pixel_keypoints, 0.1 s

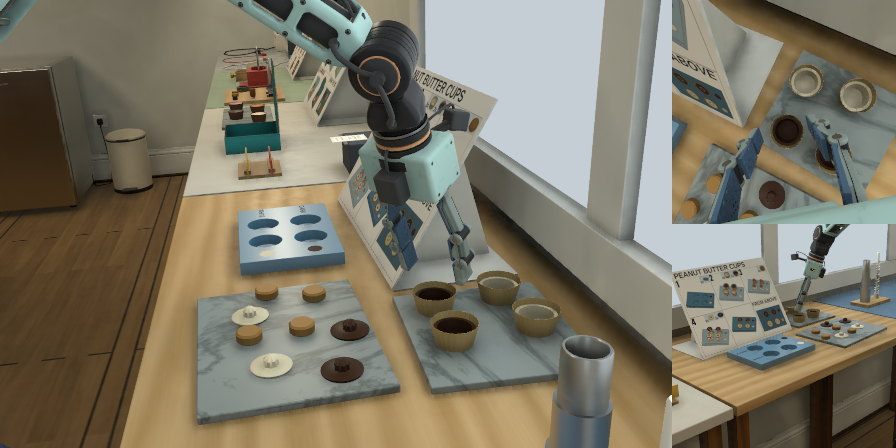R 125 47 854, 27 77 58, 77 19 -61, 69. Camera 436, -5 -93 -36

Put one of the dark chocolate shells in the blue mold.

R577459507567557506626581506
